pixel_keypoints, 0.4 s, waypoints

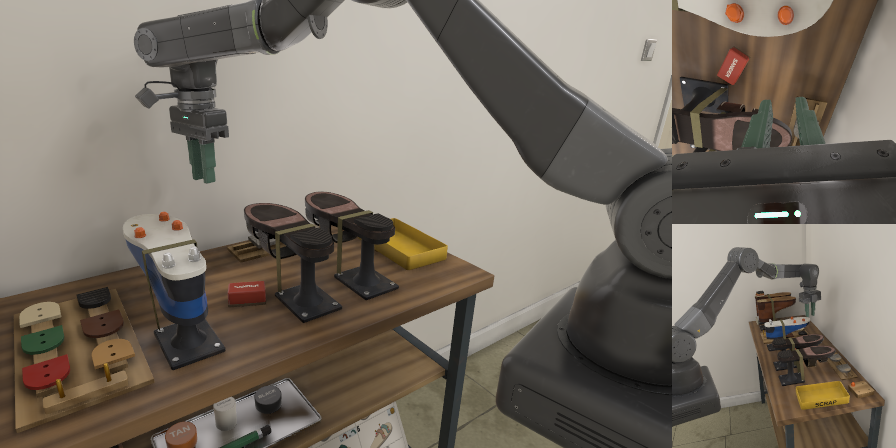R -245 -92 834, -1 93 37, -76 -25 60, 24. Base. Camera 452, 1 -93 -37

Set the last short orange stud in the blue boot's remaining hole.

R428316607441407613421404592 B500500500
